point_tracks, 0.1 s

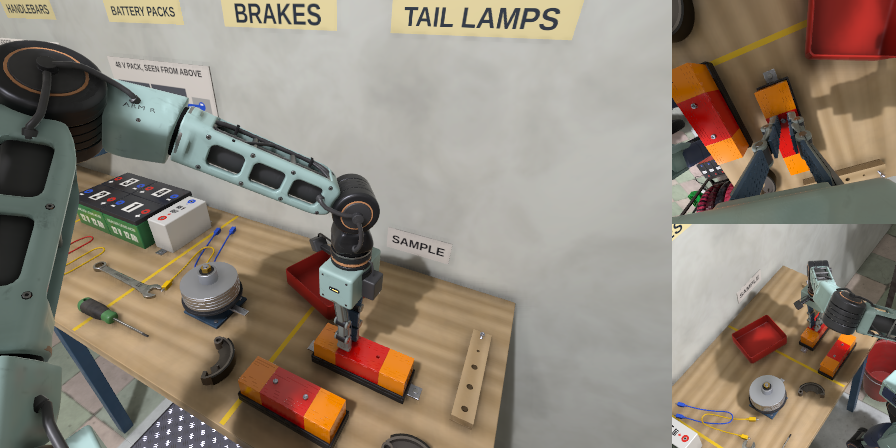R 23 205 653, 0 84 55, 55 -46 70, 15. Camera 608, -1 -84 -55
0: (349.1, 286.2, 0.588)
1: (342.4, 340.9, 0.641)
2: (352.4, 327.9, 0.666)

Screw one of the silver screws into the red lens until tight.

0: (349.4, 286.9, 0.586)
1: (347.4, 342.7, 0.638)
2: (348.2, 327.0, 0.667)
